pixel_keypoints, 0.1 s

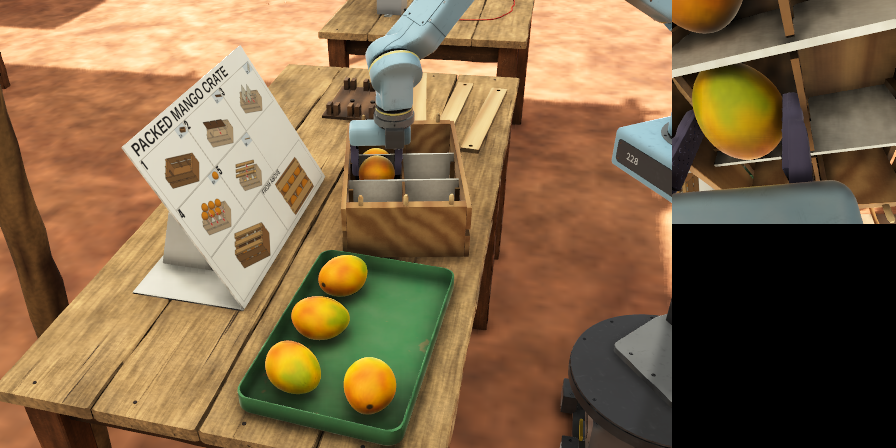R 105 -102 1307, 5 83 56, 100 -1 -7, 64. Camera 708, -4 -84 -54

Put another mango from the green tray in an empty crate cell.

R556324501534415501577415501
